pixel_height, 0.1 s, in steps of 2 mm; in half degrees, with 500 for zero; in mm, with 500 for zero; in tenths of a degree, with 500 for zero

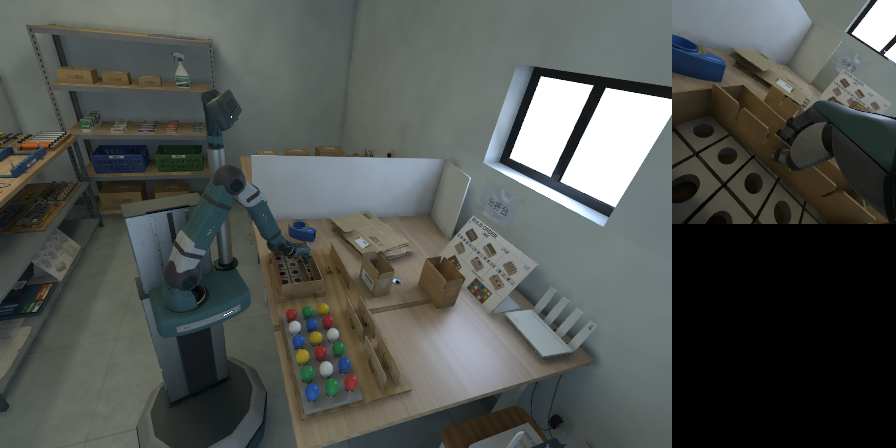R -67 916 1192, 5 96 26, 84 -18 51, 0, tips 15 39 124, 24 54 125, 5 50 124. Base. Camera 1761, 5 51 86, 100 -10 0

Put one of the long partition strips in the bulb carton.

R300261422500500501501t499518493i498494498m500491495
